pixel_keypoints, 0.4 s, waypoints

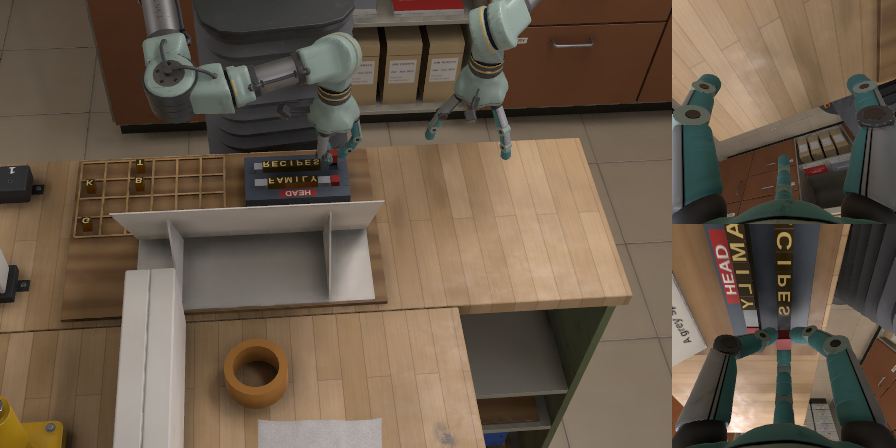R -7 -138 1755, -3 62 78, 42 -70 57, 16, tips 0 -17 147, 14 8 147, -13 8 147. L 256 -179 1709, -2 62 79, -98 14 -14, 142, tips 0 82 147, 71 -41 147, -71 -41 147. Base. Camera 2214, 2 -62 -78

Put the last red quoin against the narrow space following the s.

R498328504493400506498389501t500504498i495495497m506497497 L645285500 B500500500
